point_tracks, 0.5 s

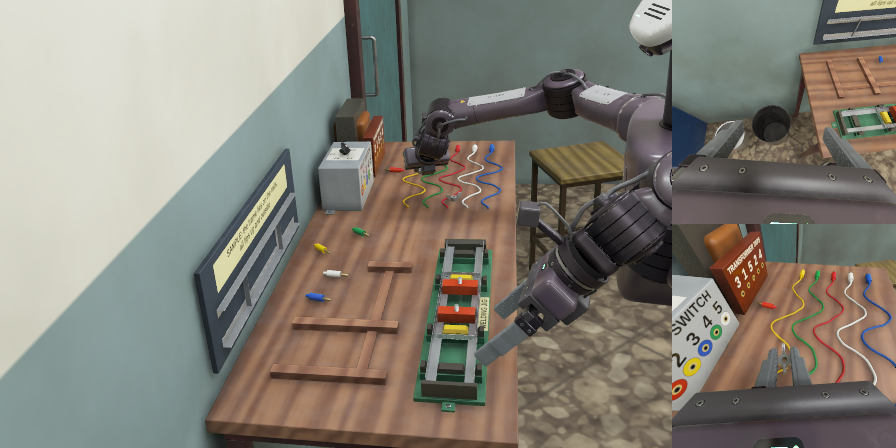R 229 -154 2030, -2 20 98, 99 -13 5, 16. L 203 134 951, -58 62 52, 37 -36 85, 110. Base. Camera 854, -9 -90 -44
0: (426.5, 152.8, 1.912)
1: (413.5, 166.6, 2.029)
2: (426.8, 164.9, 2.031)
10: (566.6, 273.1, 0.889)
11: (505.1, 305.4, 1.007)
12: (485.2, 355.4, 0.896)
base: (0.000, 0.000, 0.000)

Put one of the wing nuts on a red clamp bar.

0: (445.9, 157.2, 1.831)
1: (417.9, 175.9, 1.929)
2: (423.8, 173.7, 1.939)
10: (567.0, 273.2, 0.889)
11: (505.5, 305.4, 1.007)
12: (485.5, 355.4, 0.896)
